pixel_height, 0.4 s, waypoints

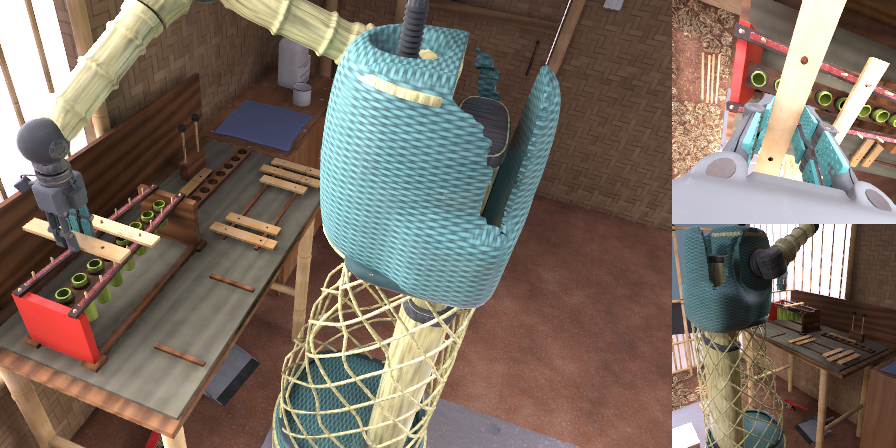R -484 777 832, 2 100 1, 33 -2 94, 35. Base. Camera 1084, 6 64 77, 99 -10 0

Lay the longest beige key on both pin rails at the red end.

R053264261500500501492 B500500500
